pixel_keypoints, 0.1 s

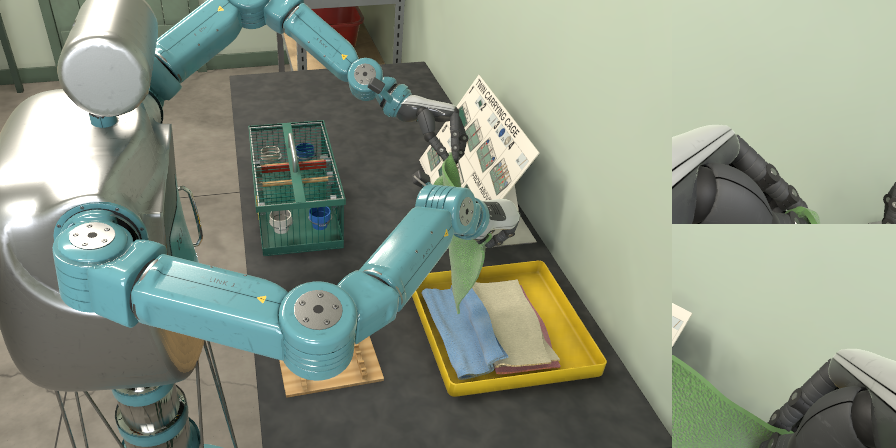R 259 21 1161, 3 44 90, 95 -30 11, 0, tips 16 39 126, 22 49 125, 3 48 126. L 213 -124 1233, 29 94 -21, -96 28 -7, 0, tips 15 -37 125, 22 -49 125, 4 -50 125. Base. Camera 1855, -1 -80 -60

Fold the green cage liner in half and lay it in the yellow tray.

R658451495644510492655505491t504539480i496475487m503488493 L601300494611395505622390504t505462480i495524487m501513493 B500500500
